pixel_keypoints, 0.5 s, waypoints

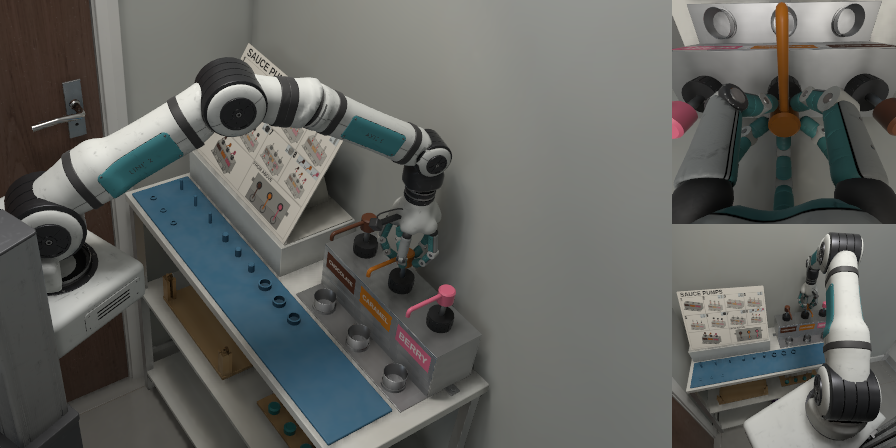R 142 63 1687, -11 77 63, 33 -57 75, 33, tips 0 -24 145, 23 -7 146, 15 20 146, -15 20 146, -23 -7 146. Base. Camera 1330, 9 -76 -64

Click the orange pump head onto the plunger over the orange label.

R580467494565552490574522498t500490502i510496501m505508501r494509501l490497501 B500500500
